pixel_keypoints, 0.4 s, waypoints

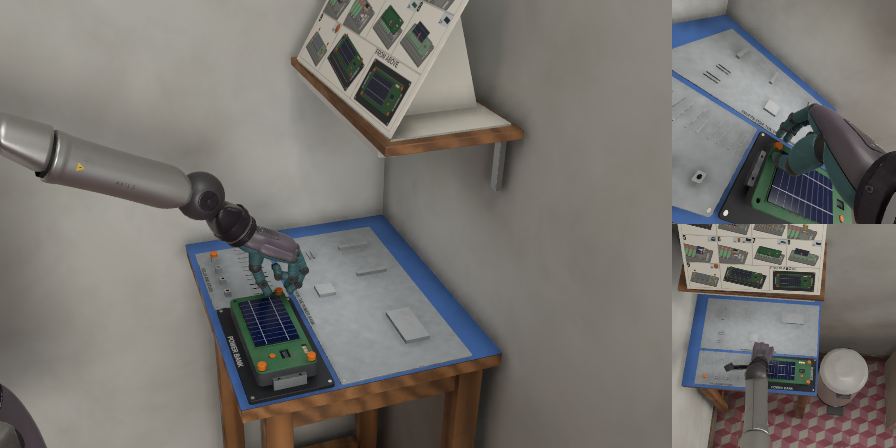R -101 109 1339, 4 87 48, 95 -19 26, 23, tips 15 28 125, 24 66 125, 7 66 126, -10 41 63, -22 40 57. Base. Camera 771, 0 -89 -47

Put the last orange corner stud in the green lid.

R431485501424579500450570501t500499500i500500500m500500500r500500502l500500501 B500500500
